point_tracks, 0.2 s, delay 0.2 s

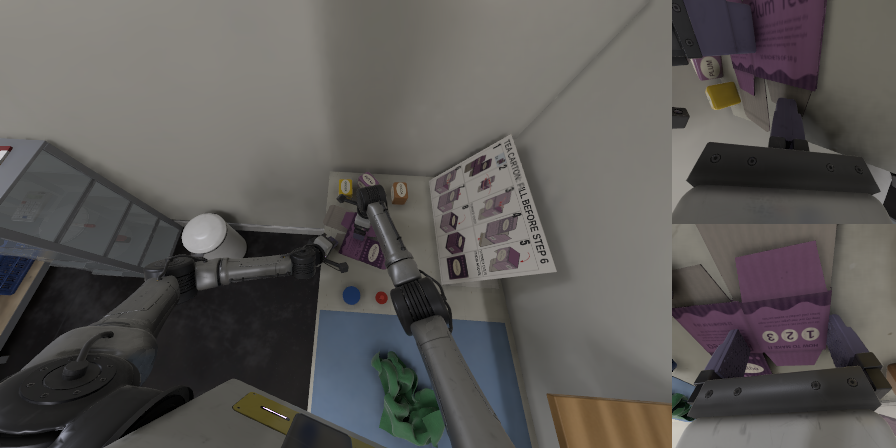R 100 4 827, -3 48 88, 36 -81 45, 94. L -13 64 806, 48 -30 83, -42 75 51, 0. Head 20 66. Camera 779, 0 -40 -92
0: (367.1, 206.5, 0.722)
1: (357.2, 237.1, 0.801)
2: (366.7, 211.9, 0.853)
10: (312.4, 254.7, 0.707)
11: (330.1, 242.9, 0.812)
12: (332.4, 238.9, 0.801)
head: (0.343, 1.157)

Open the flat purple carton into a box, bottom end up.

0: (368.2, 202.2, 0.699)
1: (357.3, 235.6, 0.771)
2: (366.6, 210.7, 0.829)
10: (312.9, 255.0, 0.711)
11: (330.1, 243.3, 0.816)
12: (332.4, 239.4, 0.806)
